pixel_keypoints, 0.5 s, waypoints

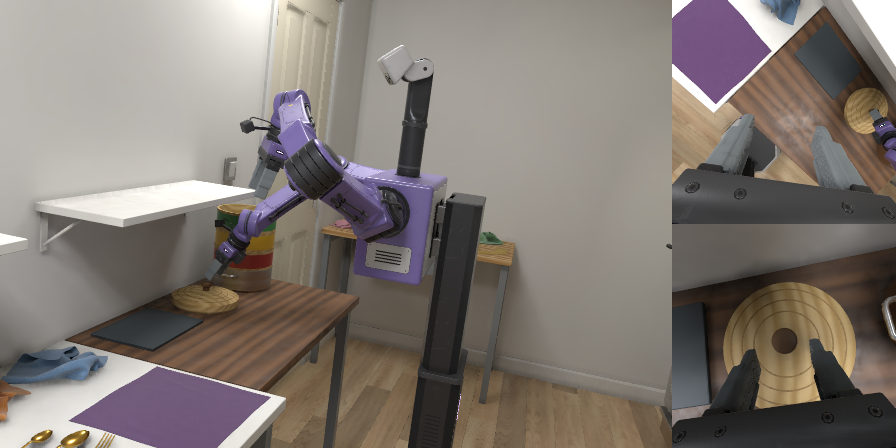R -381 153 1966, -59 75 30, 30 -14 94, 55. L -186 -84 1495, -41 89 20, -29 -34 90, 64. Base. Camera 1457, 11 -98 -18

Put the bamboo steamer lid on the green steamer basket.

R390547507365592509375584505 L441377500 B500500500
